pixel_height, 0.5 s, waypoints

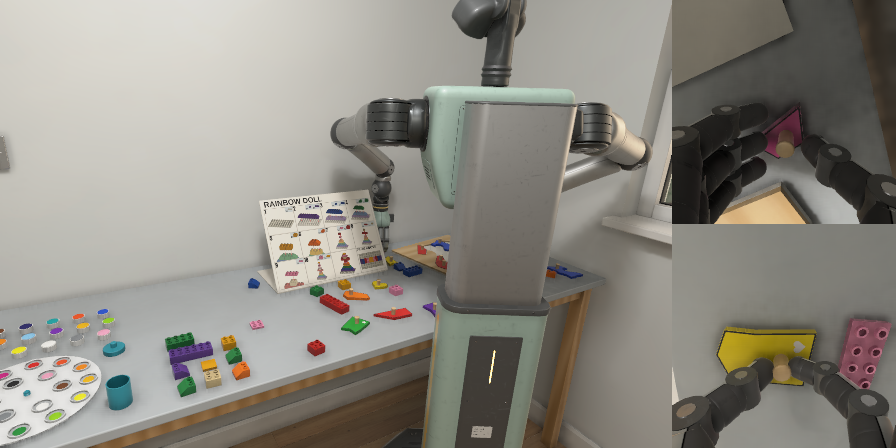R 598 579 1278, -4 100 5, -60 -6 80, 8, tips 0 -16 145, 23 98 133, 0 10 146, -23 98 133. L 183 580 1570, 0 100 -6, -3 6 100, 24, tips 0 22 145, 23 -20 146, 0 -20 146, -23 -20 146. Base. Camera 608, 1 30 95, 100 -3 0

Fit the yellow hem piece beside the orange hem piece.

R511263082500481500492t500505498i500493505m500492497r500488508 L378245029500501499499t500500500i500499500m500499500r500499500 B500500500
